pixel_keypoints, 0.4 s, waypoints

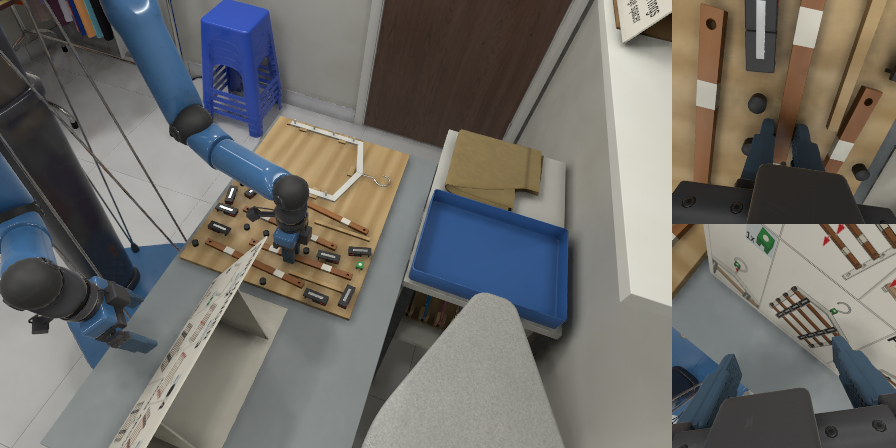R -368 186 814, 33 45 83, 49 67 -55, 94. L -110 74 1071, -8 62 78, -34 72 -60, 21. Base. Camera 920, 8 -62 -78

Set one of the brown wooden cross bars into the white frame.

R254617501298611500312683500 L455498499453547506456538494 B500500500
